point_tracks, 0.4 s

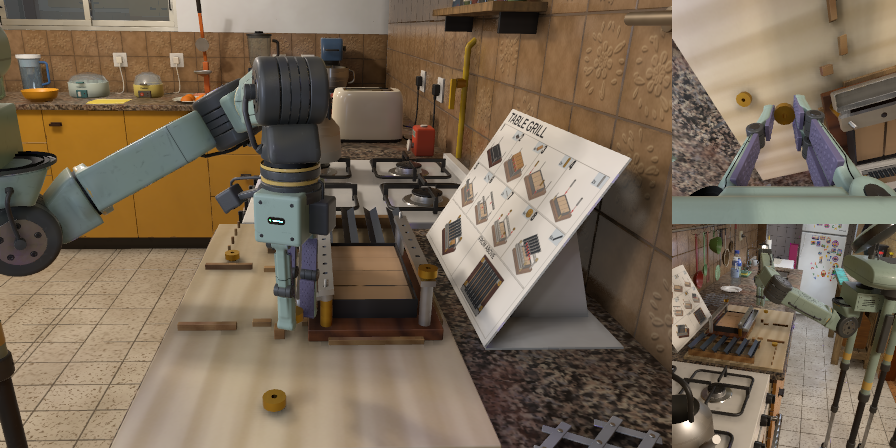R -51 97 637, -1 94 34, 28 -32 90, 23. Base. Camera 401, 1 -94 -34
0: (290.1, 208.1, 0.597)
1: (284.7, 315.1, 0.618)
2: (297.8, 298.2, 0.657)
base: (0.000, 0.000, 0.000)

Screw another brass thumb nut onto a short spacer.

0: (304.8, 178.6, 0.617)
1: (309.8, 281.7, 0.642)
2: (300.4, 270.1, 0.672)
